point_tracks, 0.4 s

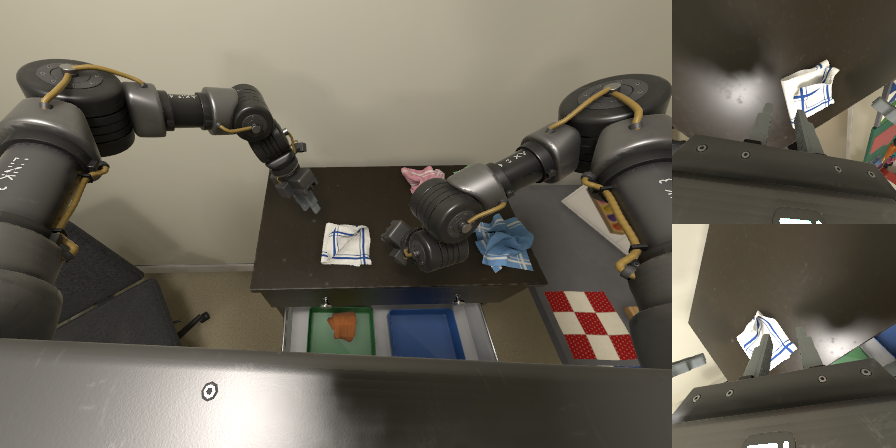R 142 48 648, -16 4 99, 76 64 10, 34. L -70 -47 701, 37 64 67, 77 20 -61, 31. Base. Camera 1052, 0 -54 -84
0: (413.3, 244.0, 0.530)
1: (383.5, 235.2, 0.645)
2: (399.4, 248.7, 0.651)
10: (287.7, 171.6, 0.620)
11: (316.2, 207.3, 0.685)
12: (302.9, 204.3, 0.716)
base: (0.000, 0.000, 0.000)

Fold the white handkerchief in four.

0: (413.2, 244.0, 0.530)
1: (383.5, 235.1, 0.645)
2: (399.3, 248.6, 0.651)
10: (299.5, 171.0, 0.651)
11: (324.3, 210.7, 0.690)
12: (315.2, 208.2, 0.727)
